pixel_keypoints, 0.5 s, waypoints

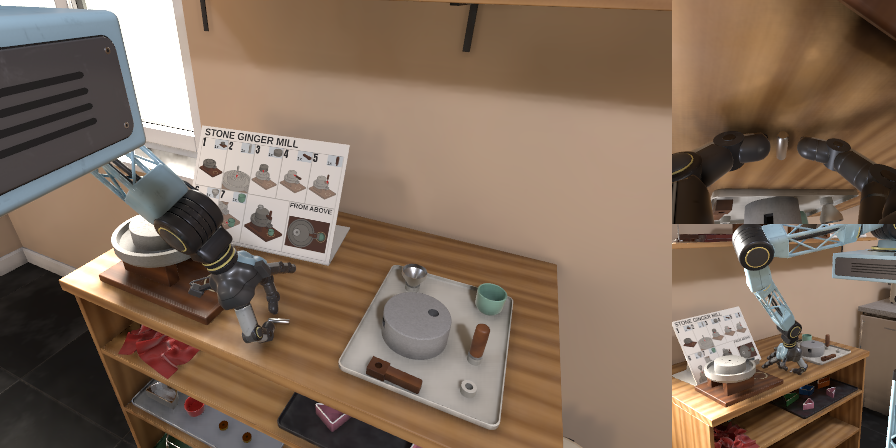R -129 196 809, 41 72 56, 5 -63 77, 25, tips 0 -25 157, 30 125 157, 0 23 160, -30 125 157. Camera 596, 2 -86 -51

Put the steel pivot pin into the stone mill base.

R405586500436651507437632494t500506500i500499500m500491500r500500500
